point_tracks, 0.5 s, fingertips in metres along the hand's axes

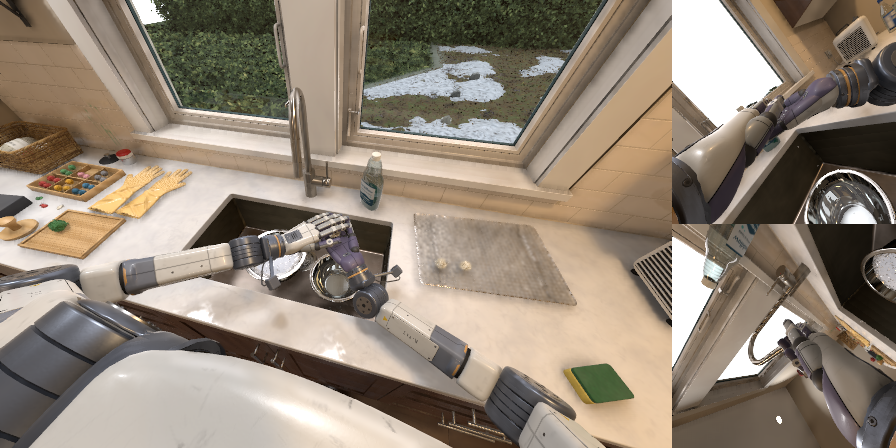R 12 -17 581, -22 -90 -38, -42 -26 87, 29, tips 56 104 74, 27 143 97, 5 154 102, -18 145 97, -40 123 85. L -30 71 658, 52 33 79, -71 68 19, 30, tips 55 -104 74, 27 -144 96, 4 -154 101, -17 -143 99, -40 -123 85. Base. Head 22 48. Camera 1548, 0 -67 -74
0: (349.1, 255.3, 0.627)
1: (344.2, 218.7, 0.559)
2: (335.7, 214.2, 0.602)
3 thumb: (0.056, 0.104, 0.074)
4 index: (0.027, 0.143, 0.097)
5 middle: (0.005, 0.154, 0.102)
6 ring: (-0.018, 0.145, 0.097)
7 little: (-0.040, 0.123, 0.085)
10: (297.9, 235.5, 0.564)
11: (318.8, 252.6, 0.663)
12: (330.6, 241.4, 0.654)
13 thumb: (0.055, -0.104, 0.074)
14 index: (0.027, -0.144, 0.096)
15 middle: (0.004, -0.154, 0.101)
16 ring: (-0.017, -0.143, 0.099)
17 little: (-0.040, -0.123, 0.085)
base: (0.000, 0.000, 0.000)
head: (0.385, 0.839)

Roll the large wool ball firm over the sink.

0: (349.0, 255.3, 0.625)
1: (344.2, 218.6, 0.558)
2: (335.7, 214.1, 0.601)
5 middle: (0.004, 0.154, 0.102)
7 little: (-0.040, 0.123, 0.084)
10: (306.5, 248.3, 0.539)
11: (326.7, 264.2, 0.638)
12: (338.9, 252.9, 0.629)
14 index: (0.027, -0.143, 0.097)
15 middle: (0.004, -0.152, 0.104)
16 ring: (-0.017, -0.144, 0.098)
